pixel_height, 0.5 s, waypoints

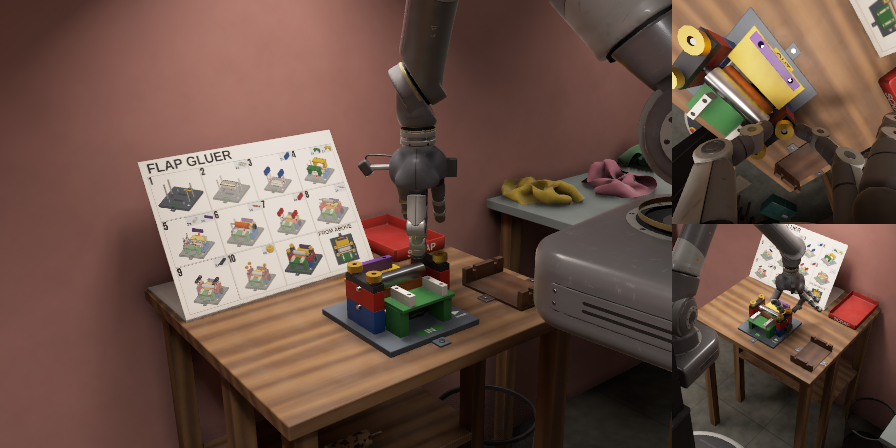R 129 428 1163, 0 100 0, 19 0 98, 28, tips 0 -27 176, 30 124 157, 0 24 178, -30 121 160. Base. Camera 547, -1 32 95, 100 4 0

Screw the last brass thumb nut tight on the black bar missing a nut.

R419241119500503500492t500504500i500500499m500496500r500505496 B500500500
